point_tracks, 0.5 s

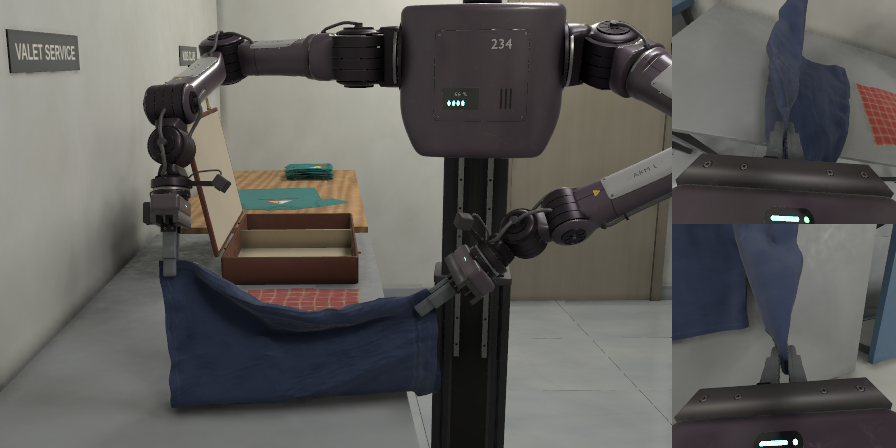R -278 76 1277, 1 99 -10, 1 -10 -99, 10. L 148 140 1294, -78 60 17, -6 -35 93, 3. Base. Camera 571, 0 -98 -21
0: (170.6, 197.6, 1.289)
1: (171.9, 268.7, 1.292)
2: (168.1, 267.9, 1.261)
10: (479.2, 263.9, 1.273)
11: (420.6, 302.2, 1.305)
12: (422.8, 308.4, 1.283)
base: (0.000, 0.000, 0.000)

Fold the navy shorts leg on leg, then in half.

0: (160.7, 200.9, 1.254)
1: (161.6, 273.9, 1.254)
2: (158.1, 273.4, 1.229)
10: (477.8, 269.9, 1.238)
11: (417.7, 309.4, 1.268)
12: (419.7, 315.1, 1.249)
base: (-0.036, 0.004, 0.000)
